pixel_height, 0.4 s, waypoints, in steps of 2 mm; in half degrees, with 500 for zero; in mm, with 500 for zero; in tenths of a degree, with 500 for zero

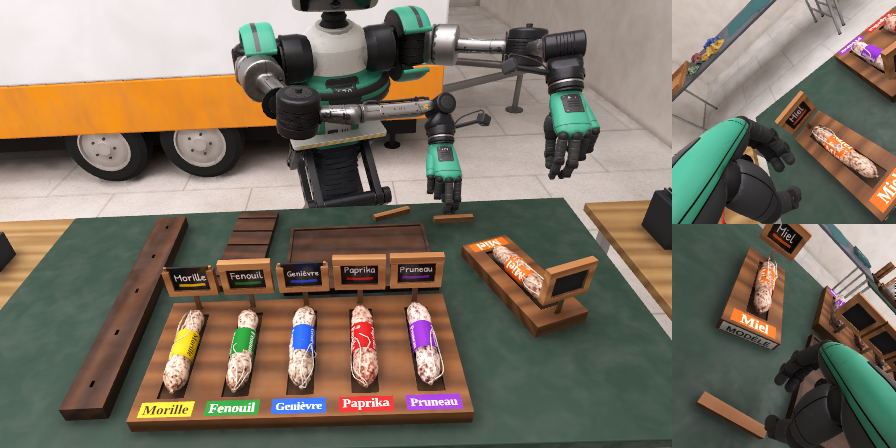R 230 595 918, -2 100 -2, 1 -2 -100, 34, tips 15 22 124, 23 72 126, 6 72 125, -10 40 66, -22 39 60. L 391 436 781, 0 100 -1, 1 1 100, 23, tips 15 -28 124, 24 -66 125, 6 -66 125, -10 -40 66, -22 -39 60. Base. Camera 1485, -3 57 82, 100 5 0

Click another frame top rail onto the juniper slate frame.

R456202440500502499501t500500500i500500500m500500500r500500500l500500500 L553166524500500500499t501500500i500500500m499501500r500500500l500500500 B500500500
